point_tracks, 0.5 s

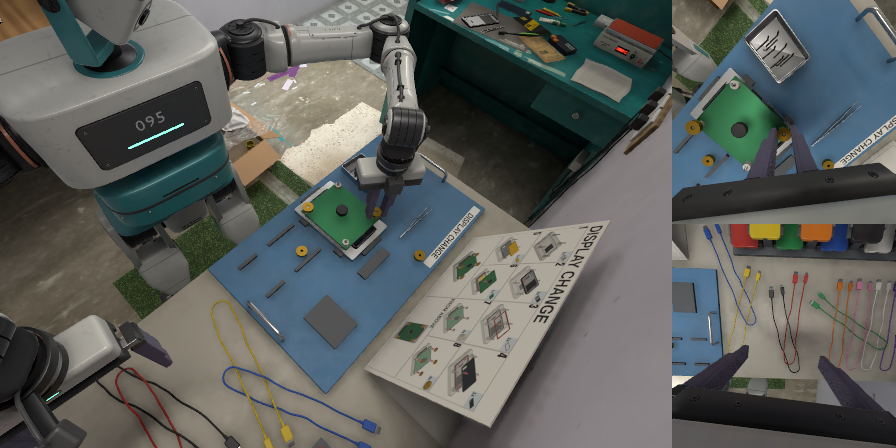R -296 224 469, -8 51 85, -76 52 -39, 128. L 94 -30 816, -8 52 85, 98 -12 17, 24. Base. Camera 1598, 8 -51 -85
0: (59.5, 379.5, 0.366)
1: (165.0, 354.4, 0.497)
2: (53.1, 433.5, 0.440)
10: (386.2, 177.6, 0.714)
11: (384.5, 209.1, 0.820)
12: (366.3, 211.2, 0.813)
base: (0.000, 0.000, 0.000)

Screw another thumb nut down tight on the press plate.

0: (59.5, 379.4, 0.366)
1: (165.0, 354.3, 0.497)
2: (53.1, 433.4, 0.440)
10: (386.3, 177.7, 0.714)
11: (387.7, 209.3, 0.820)
12: (363.1, 211.0, 0.812)
